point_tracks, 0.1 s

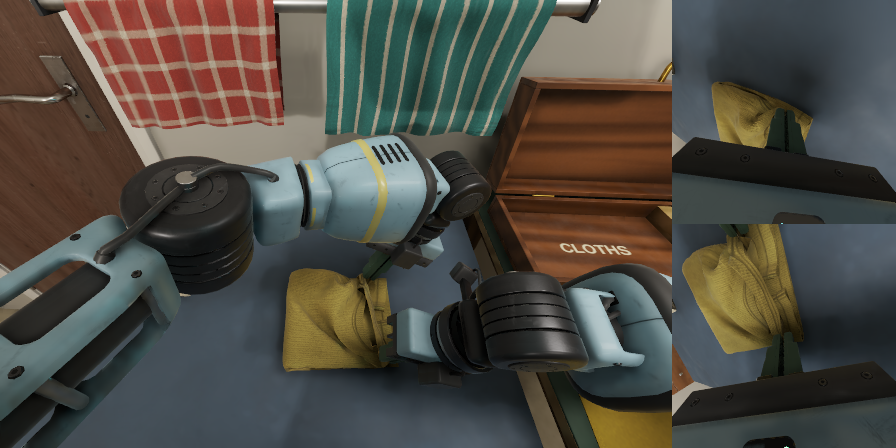R 79 187 410, -42 48 77, 90 34 28, 3. L 63 85 508, -44 65 62, 90 34 29, 2. Base. Head 3 46. Camera 1241, 0 -70 -72
0: (450.7, 338.7, 0.318)
1: (382.8, 351.3, 0.407)
2: (396.5, 354.8, 0.414)
10: (411.3, 227.5, 0.433)
11: (375.8, 272.3, 0.511)
12: (365.1, 268.7, 0.505)
base: (0.000, 0.000, 0.000)
head: (0.051, 0.797)

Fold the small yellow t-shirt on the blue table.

0: (451.3, 338.0, 0.319)
1: (383.4, 350.7, 0.408)
2: (395.9, 354.0, 0.414)
10: (411.8, 226.1, 0.434)
11: (377.3, 271.3, 0.512)
12: (366.5, 267.8, 0.506)
